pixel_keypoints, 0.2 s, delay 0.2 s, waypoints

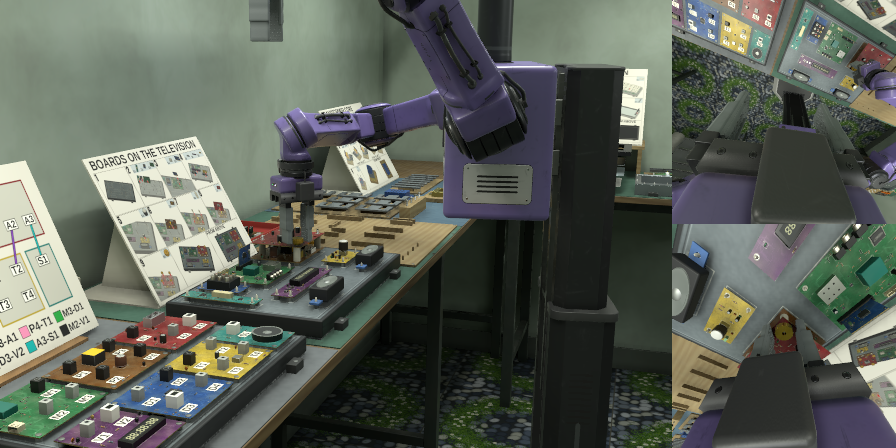R -78 24 1698, 0 98 21, -86 10 -50, 33. L -106 -294 1309, -1 98 21, 13 -21 97, 94. Base. Camera 1275, 1 -98 -21

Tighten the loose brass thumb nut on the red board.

R461429500460513507461522493 L430117500 B500500500
